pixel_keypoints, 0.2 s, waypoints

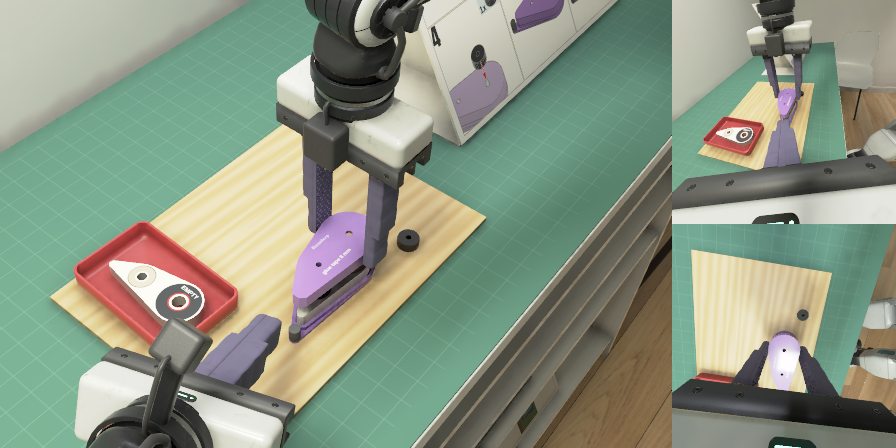R 11 9 805, -2 67 74, 77 48 -41, 55. L -57 88 675, 28 -27 92, 94 26 -21, 0. Base. Camera 652, 3 -68 -73

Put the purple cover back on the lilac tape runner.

R515380503483496500537546505 L363768500441670500413656501 B500500500
